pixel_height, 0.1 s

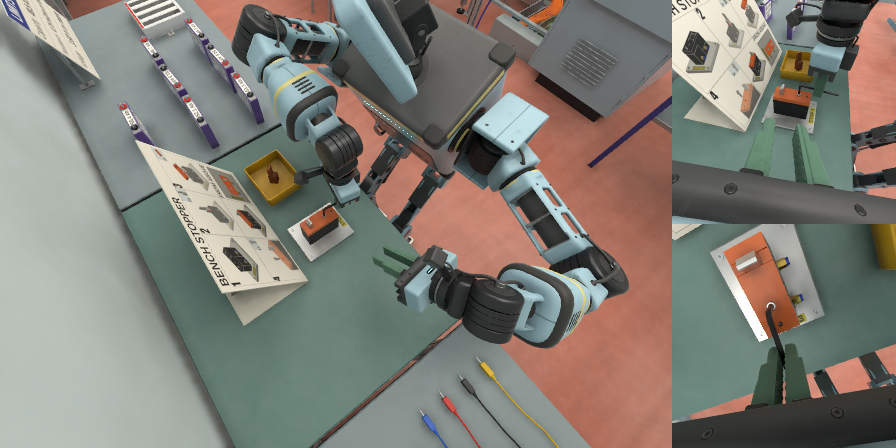R 0 691 382, 0 100 -1, -43 1 90, 5. L 85 573 196, -65 50 57, 72 17 67, 20. Base. Camera 810, -1 91 42, 100 1 0

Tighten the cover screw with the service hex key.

R341205119499522500495 L384256237500500500500 B500500500
